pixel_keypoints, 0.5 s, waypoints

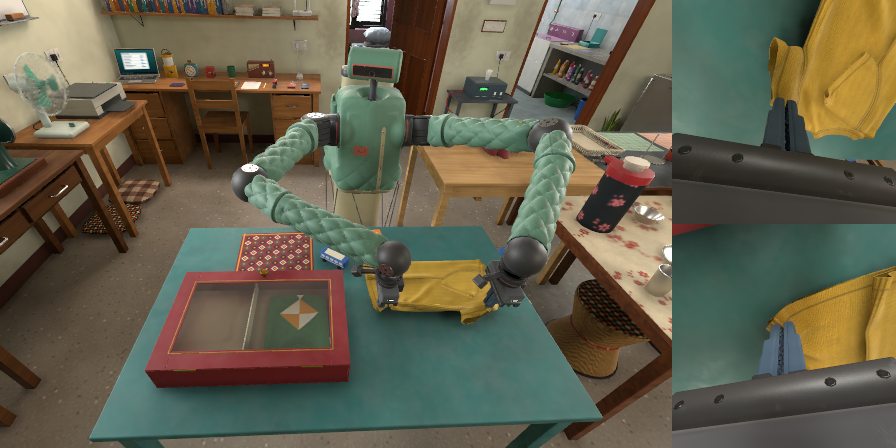R 133 228 926, -3 69 72, -5 -72 69, 3. L 422 215 871, -3 68 73, -1 -73 68, 2. Base. Camera 813, 3 -78 -63

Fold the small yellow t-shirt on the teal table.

R548560537544611511543598521 L659538562643580542647592532 B500500500
